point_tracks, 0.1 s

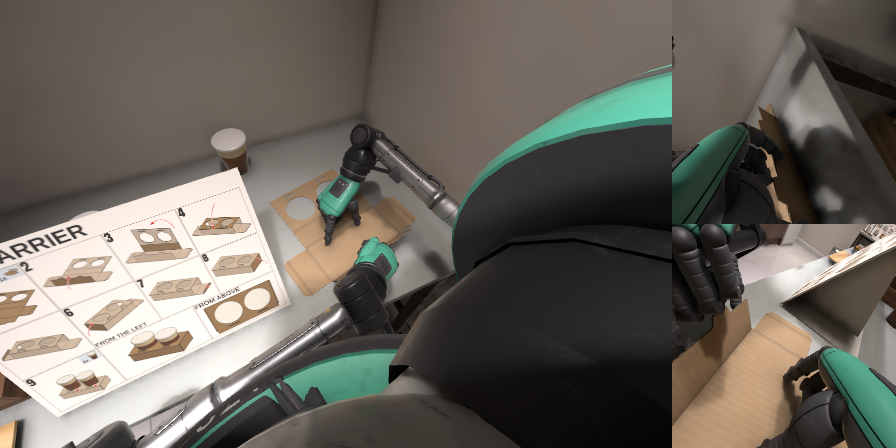R 14 16 685, 9 67 74, -77 51 -37, 53, tips 18 0 126, 16 92 127, 6 45 63, -10 43 56, -22 42 51. L 57 94 597, -33 15 93, -78 51 -36, 47, tips 14 -5 123, 15 -89 124, 6 -43 74, -10 -40 66, -21 -39 59. Base. Head -36 54. Camera 593, 3 -56 -83
0: (336.5, 192.4, 0.597)
1: (352.3, 221.9, 0.699)
2: (329.0, 237.8, 0.671)
3: (0.018, 0.000, 0.126)
4: (0.016, 0.092, 0.127)
5: (0.006, 0.045, 0.063)
6: (-0.010, 0.043, 0.056)
7: (-0.022, 0.042, 0.051)
10: (391.8, 267.0, 0.486)
11: (350.1, 276.6, 0.585)
12: (373.7, 258.8, 0.609)
13: (0.014, -0.005, 0.123)
14: (0.015, -0.089, 0.124)
15: (0.006, -0.043, 0.074)
16: (-0.010, -0.040, 0.066)
17: (-0.021, -0.039, 0.059)
base: (0.000, 0.000, 0.000)
head: (-0.628, 0.943)

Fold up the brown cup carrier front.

0: (337.1, 196.4, 0.608)
1: (350.6, 226.8, 0.706)
2: (332.4, 239.2, 0.684)
3: (0.016, 0.009, 0.127)
4: (0.015, 0.083, 0.128)
6: (-0.010, 0.044, 0.056)
7: (-0.021, 0.041, 0.051)
10: (391.3, 265.8, 0.488)
11: (349.7, 275.8, 0.587)
12: (373.4, 258.0, 0.612)
13: (0.010, -0.005, 0.123)
15: (0.006, -0.044, 0.073)
16: (-0.010, -0.041, 0.066)
17: (-0.021, -0.039, 0.060)
